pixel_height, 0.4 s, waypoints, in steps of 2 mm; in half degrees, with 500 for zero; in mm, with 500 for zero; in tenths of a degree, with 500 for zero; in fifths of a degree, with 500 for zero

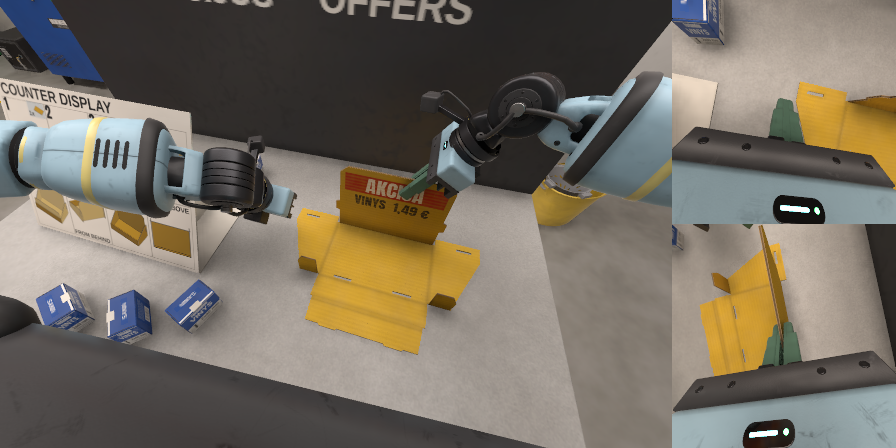R 130 354 353, -49 86 15, 29 0 96, 2. L -119 441 388, 14 85 50, 96 1 -29, 0. Base. Head 12 52. Camera 1298, 0 79 61, 100 0 0

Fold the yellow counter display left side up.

R407190471500500500498 L287206415500500500501 B500500500
